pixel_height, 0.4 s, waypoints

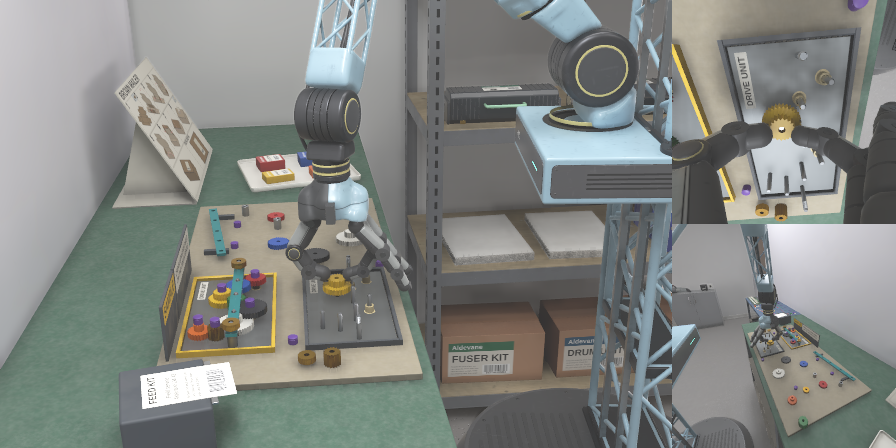R -16 589 1228, 2 100 -1, 100 -2 -7, 19, tips 0 -24 158, 30 111 168, 0 18 161, -30 109 168. Base. Camera 639, -1 37 93, 100 3 0

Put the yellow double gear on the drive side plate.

R337284037500500500485t500503499i500505496m500497498r500500500 B500500500
